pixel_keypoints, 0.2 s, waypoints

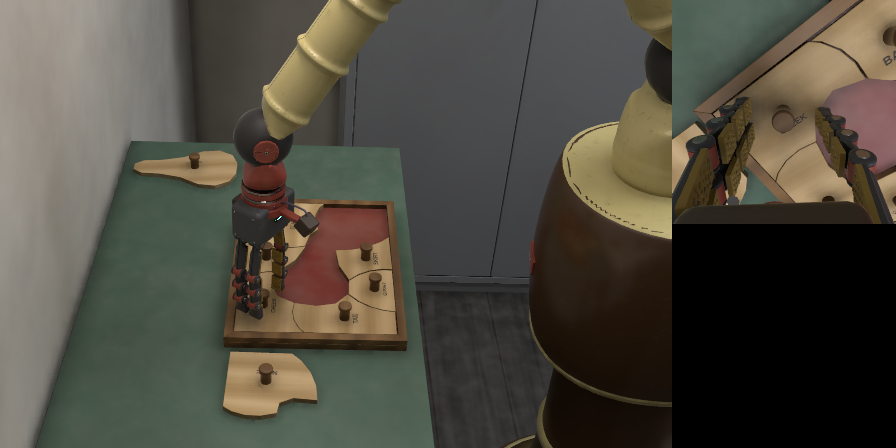R -111 104 1480, -4 80 59, 55 -48 68, 60. Base. Camera 1017, 4 -80 -59

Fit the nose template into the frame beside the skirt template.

R427489485 B500500500
